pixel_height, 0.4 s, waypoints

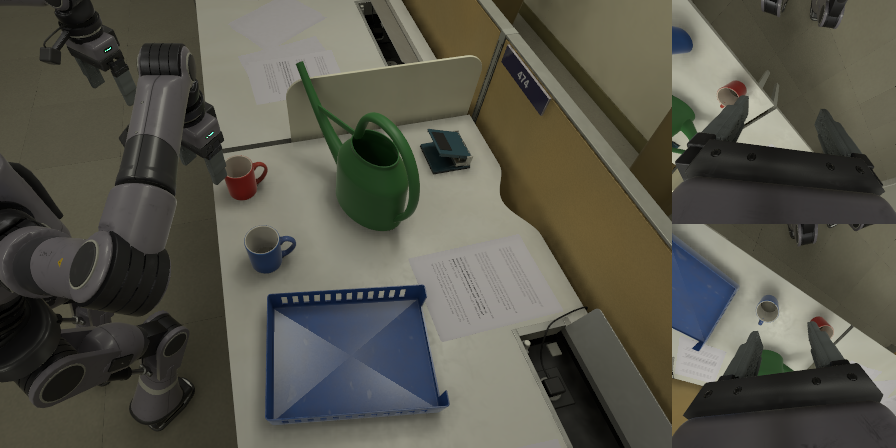R -229 578 521, -1 100 5, -82 -4 57, 64. L -454 588 741, 0 100 0, -85 0 53, 94. Camera 925, 1 82 57, 100 -1 0

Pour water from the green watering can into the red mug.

R222163341522521508500 L113088338
